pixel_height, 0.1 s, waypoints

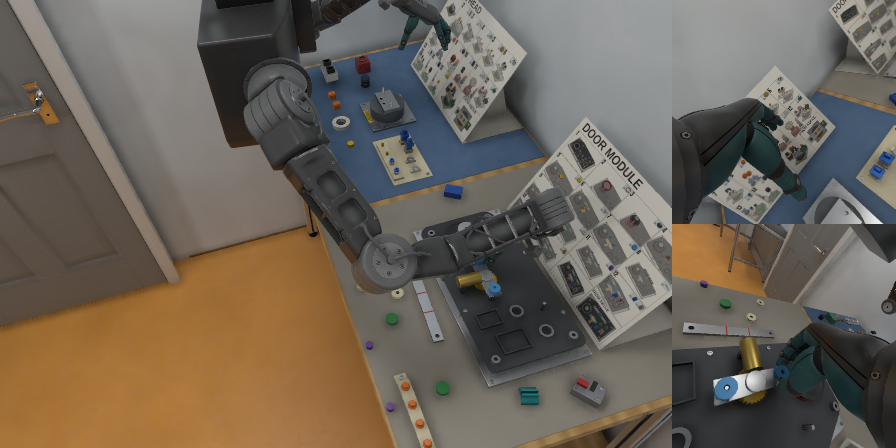R 246 1009 716, -1 100 0, -89 -1 45, 18, tips 15 32 125, 24 64 125, 6 65 125, -10 40 65. L 173 843 1312, 0 100 -1, -100 1 9, 96, tips 15 12 123, 21 -106 124, 4 -106 125, -13 -107 122. Base. Camera 1097, -6 77 64, 100 8 0

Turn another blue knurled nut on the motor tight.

R479257088500555500484t502513496i499494498m500493497r500500497 L422045254500498500500 B499500500
